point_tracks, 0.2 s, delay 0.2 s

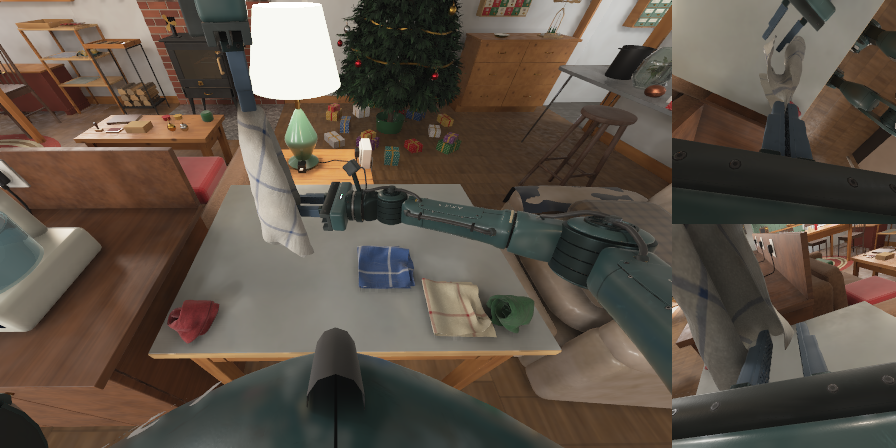R -89 -44 553, -97 -4 25, 21 -70 69, 28. L -128 -178 355, 0 71 71, 27 68 -68, 2. Base. Head 0 45. Camera 1319, 0 -71 -71
0: (347.9, 204.5, 0.523)
1: (292.0, 210.5, 0.537)
2: (298.7, 196.9, 0.570)
10: (218.1, -16.6, 0.270)
11: (246.6, 102.2, 0.348)
12: (246.2, 97.0, 0.363)
base: (0.000, 0.000, 0.000)
head: (-0.001, 0.786)

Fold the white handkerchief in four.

0: (347.9, 204.6, 0.523)
1: (293.0, 208.4, 0.542)
2: (297.8, 198.8, 0.565)
10: (218.2, -16.5, 0.270)
11: (246.7, 102.4, 0.347)
12: (246.3, 97.0, 0.363)
